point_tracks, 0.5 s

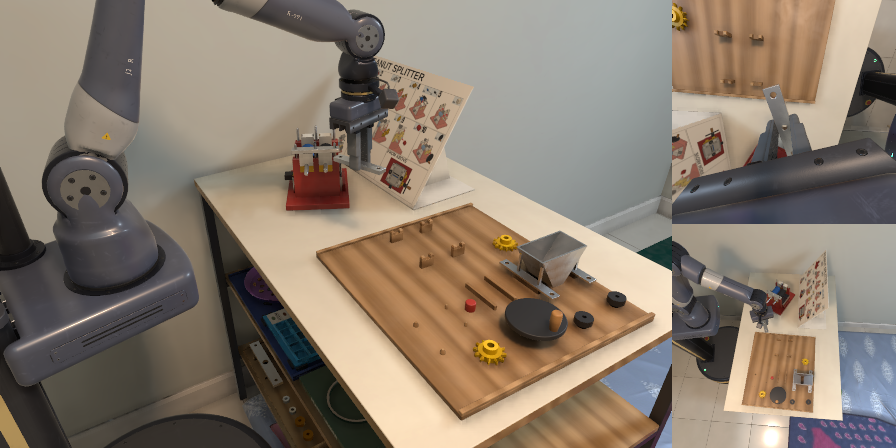R 45 -118 937, 4 86 51, -65 41 -64, 19. Base. Camera 1423, -3 -86 -51
0: (358.2, 95.8, 0.876)
1: (365.4, 156.2, 0.950)
2: (352.5, 163.0, 0.925)
base: (0.000, 0.000, 0.000)

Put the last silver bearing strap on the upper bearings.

0: (335.8, 70.6, 0.981)
1: (339.4, 127.7, 1.050)
2: (335.5, 131.0, 1.035)
